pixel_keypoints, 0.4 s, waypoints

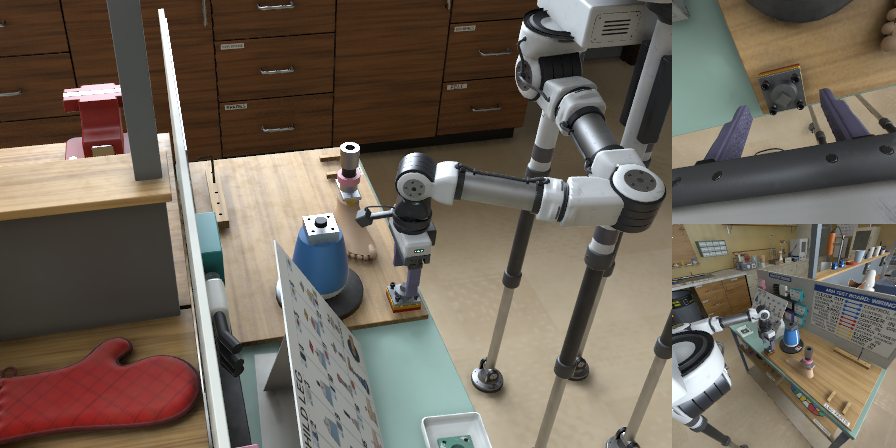R 129 95 1477, -3 78 62, -20 -62 76, 75. Base. Camera 1865, 3 -79 -62

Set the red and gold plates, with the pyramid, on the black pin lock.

R573524515574620517561573513 B500500500
